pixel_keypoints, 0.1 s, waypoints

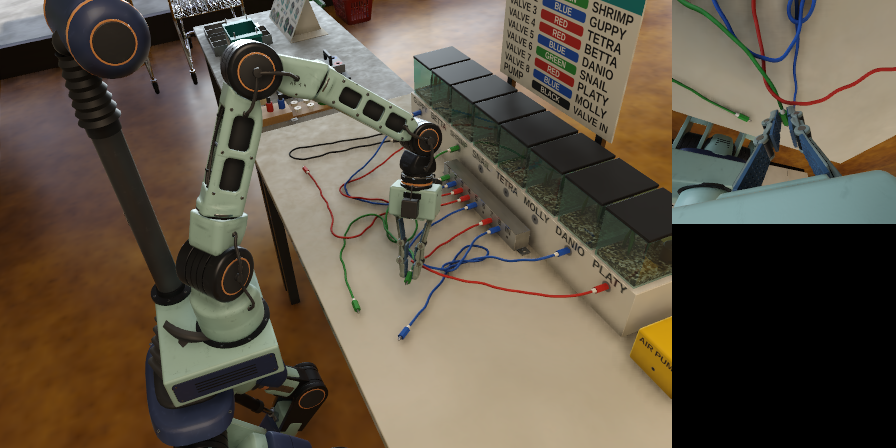R 157 93 1169, -2 94 35, 93 15 -34, 13. Base. Camera 929, -10 -77 -63

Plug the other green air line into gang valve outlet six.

R580471508571549505580551509 B500500500
